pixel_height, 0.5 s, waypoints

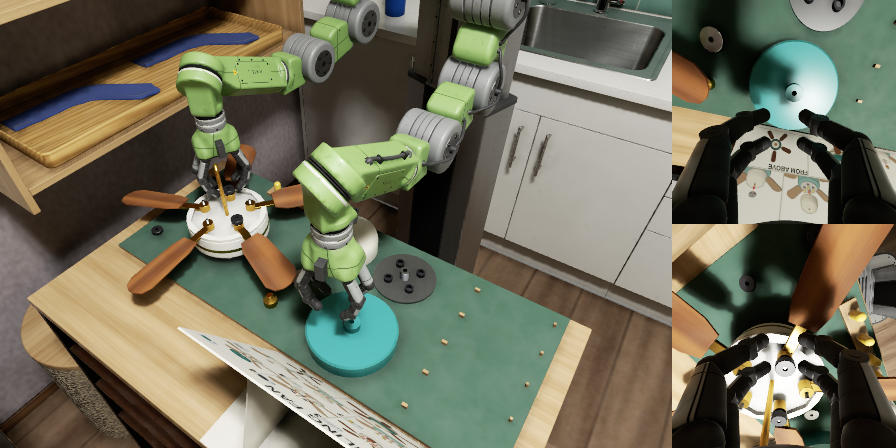R -261 677 841, 0 100 0, 90 0 43, 32, tips 19 -24 146, 18 24 147, -18 24 146, -18 -24 147. L -20 647 496, 0 100 0, 92 0 -40, 31, tips 19 23 146, 18 -24 147, -18 -23 146, -18 24 147. Base. Camera 786, -2 69 72, 100 3 0

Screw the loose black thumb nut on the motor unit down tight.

R221185109500437501486t500507500i500493500m500493500r500507500 L334299139500500500501i500500500m500500500r500500499 B500500500
